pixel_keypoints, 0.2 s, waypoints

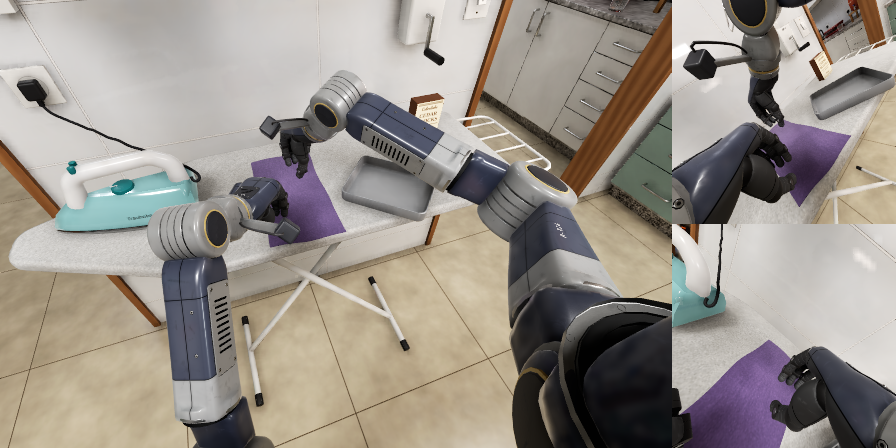R -87 -123 692, -10 65 76, -50 -69 52, 30, tips 16 26 124, 21 70 125, 4 73 125, -12 73 122, -27 75 109. L -107 -9 600, 14 40 90, -16 91 -38, 16, tips 15 -31 124, 21 -62 125, 4 -62 126, -13 -63 122, -28 -65 109. Camera 1376, 0 -68 -73

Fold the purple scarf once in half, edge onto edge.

R472352464476442459462418466t500495501i500503500m500500500r500500500l500500500 L418433506438507489443478500t500501500i500500500m500500500r500499500l500500500
